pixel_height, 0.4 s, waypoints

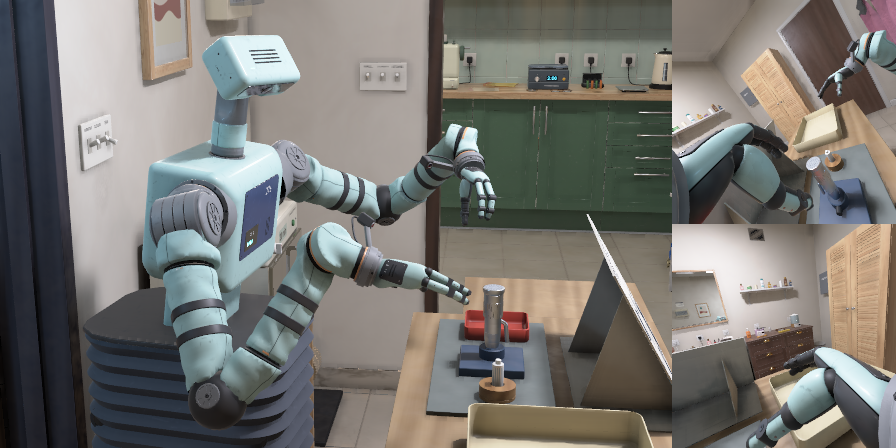R 169 493 1509, 72 54 44, 59 -14 -79, 81, tips 13 -10 103, 18 89 104, 3 90 105. L 267 459 1869, -8 89 -45, -37 39 84, 57, tips 13 -4 105, 18 -75 106, 3 -75 105. Camera 729, 0 24 97, 100 1 0

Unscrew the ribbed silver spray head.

R442290236500500500500 L482227260520527490501t500500500i500500500m500500500
